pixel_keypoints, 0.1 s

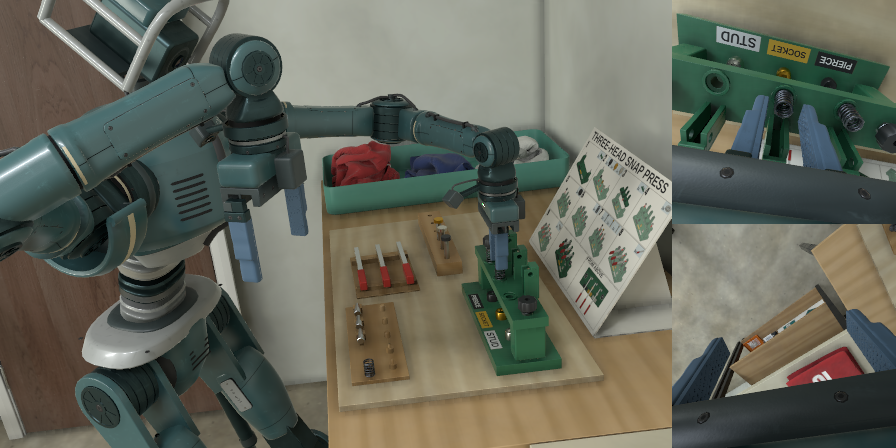R -69 26 800, 12 91 39, 38 -40 83, 110. L 294 62 1257, 11 92 38, -3 -38 92, 30. Base. Camera 735, -12 -91 -39

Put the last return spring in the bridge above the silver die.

R423384500 L647445485646531486651548486 B500500500
